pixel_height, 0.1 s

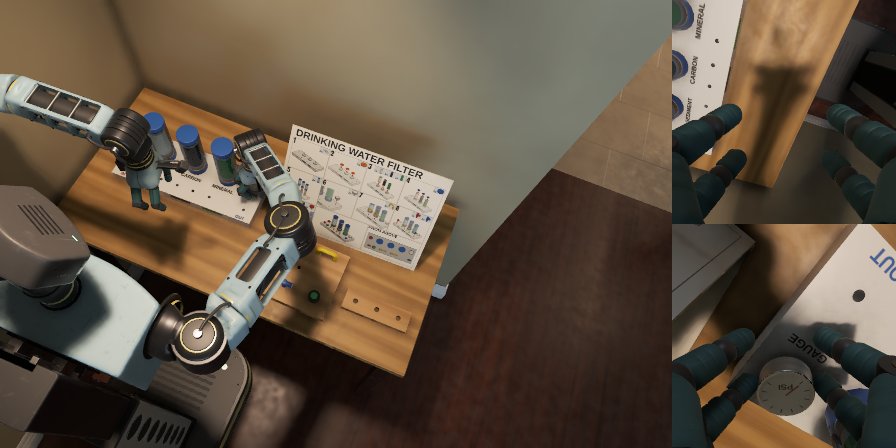R -124 1264 681, 0 100 0, -95 0 -31, 38, tips 19 -27 131, 19 28 131, -19 29 131, -19 -27 131. L -317 1011 528, 1 100 0, -4 0 -100, 56, tips 19 36 130, 19 -36 131, -19 -36 131, -19 36 131. Base. Camera 1322, 7 91 42, 100 -8 0

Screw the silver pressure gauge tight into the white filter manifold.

R256187058500504500485t500509498i500486496m500485495r500515496 L156190311500500500501t500501500i500499500m500500500r500500500 B500500500
